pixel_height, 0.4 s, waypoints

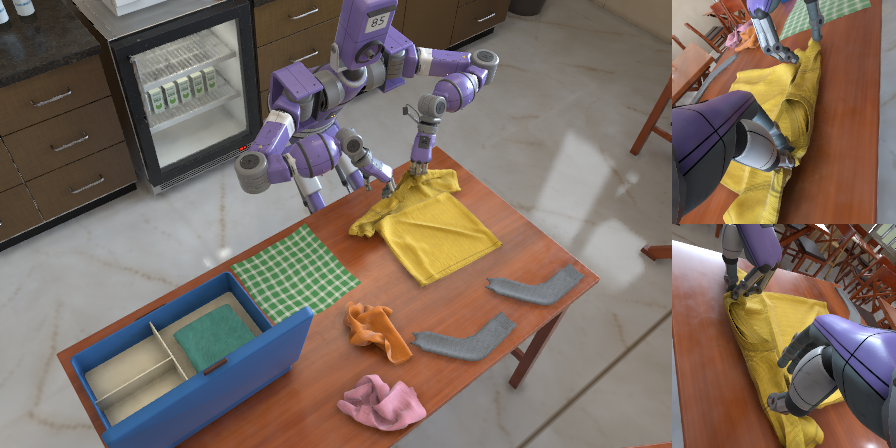R 176 1393 1314, -4 100 1, 99 4 -13, 35, tips 15 22 124, 21 72 125, 4 71 125, -13 72 121. L 308 1420 1427, 0 100 3, 22 -3 98, 0, tips 15 -41 125, 21 -53 126, 3 -49 126, -13 -47 121. Base. Camera 1486, 3 77 64, 100 -3 0

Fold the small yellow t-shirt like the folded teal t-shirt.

R377187096500501500499t500500500i500500500m500500500r500499500 L414168072500500500500t504464482i499523490m502511494r500500500 B500500500
